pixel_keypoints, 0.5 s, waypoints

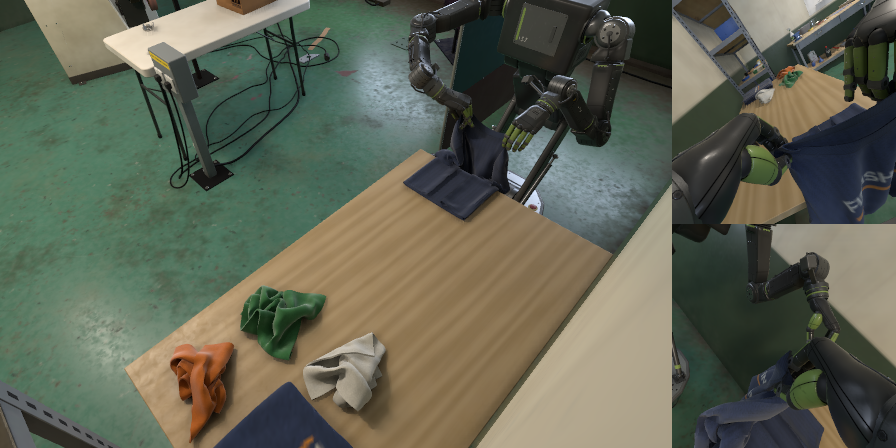R 437 -352 1430, 32 70 64, 87 4 -49, 0, tips 14 40 124, 21 51 126, 4 47 126, -12 47 122, -28 88 110. L 559 -259 1341, -27 70 66, 71 -31 63, 0, tips 17 -48 121, 21 -59 125, 4 -55 125, -13 -51 122, -27 -53 109. Base. Camera 1849, -5 -65 -76

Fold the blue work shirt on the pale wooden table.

R620301500622348500627348500t505533483i498479490m501490494r500500500l500501500 L691331500671379500669381500t502480488i499518493m501510495r500500500l500500500 B500500500
